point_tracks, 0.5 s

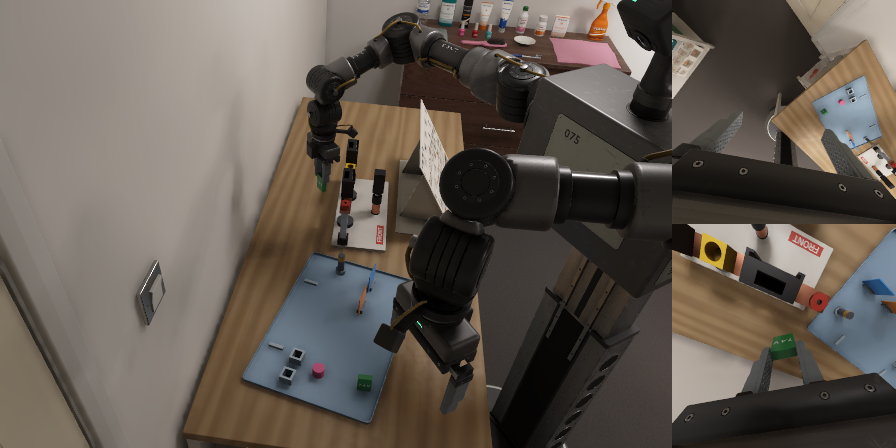R -40 -142 1577, -5 75 65, 51 58 -64, 33. L 115 191 723, -5 75 66, -46 -60 65, 110. Base. Camera 1952, 5 -75 -66
0: (322.4, 138.7, 1.498)
1: (316.7, 169.3, 1.593)
2: (325.6, 178.9, 1.560)
10: (436.8, 308.0, 0.644)
11: (395.6, 330.7, 0.766)
12: (450.7, 406.5, 0.681)
base: (0.000, 0.000, 0.000)

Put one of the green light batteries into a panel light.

0: (341.3, 101.7, 1.574)
1: (337.6, 133.6, 1.668)
2: (340.6, 140.9, 1.637)
10: (436.9, 308.1, 0.644)
11: (395.6, 330.8, 0.766)
12: (450.7, 406.7, 0.681)
